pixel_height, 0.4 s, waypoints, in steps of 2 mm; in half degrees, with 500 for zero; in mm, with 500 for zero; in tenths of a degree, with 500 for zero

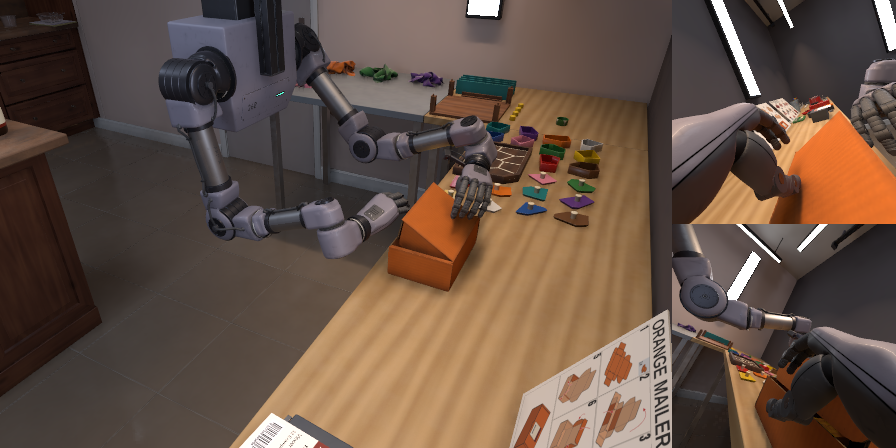R 135 628 1096, 47 60 65, 53 -78 33, 46, tips 15 16 124, 23 78 125, 5 78 125, -14 78 122, -35 78 109. L 290 590 1041, -37 77 -51, 5 57 82, 46, tips 14 -17 124, 23 -78 125, 5 -78 125, -14 -78 121, -35 -78 109. Base. Camera 1551, 0 51 86, 100 0 0

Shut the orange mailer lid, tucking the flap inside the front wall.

R390219454500500501501t500500500i500500500r500500500l500501500 L453213478499499496504t502505501i500499500r500500500l500500500 B500500500
